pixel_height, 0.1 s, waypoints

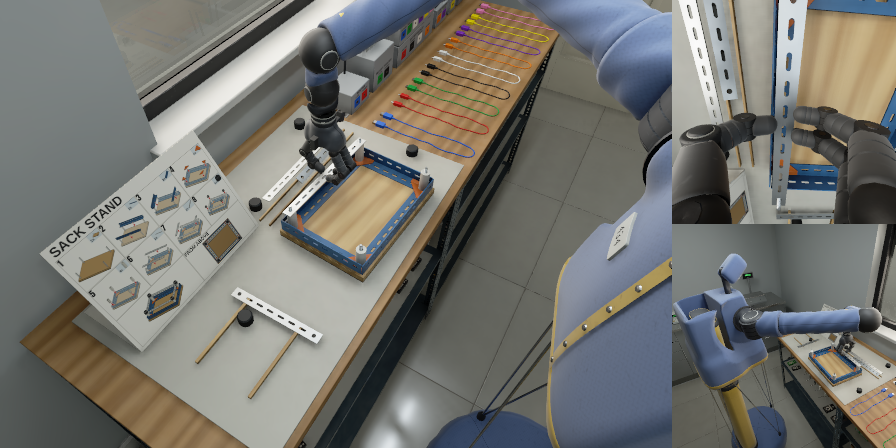R -42 890 909, 1 100 0, 82 0 -58, 17, tips 0 -20 159, 15 20 160, -15 20 160. Base. Camera 987, -2 77 64, 100 2 0

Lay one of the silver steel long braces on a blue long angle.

R326173097500500500485t500505497i500496498m500496498 B500501500
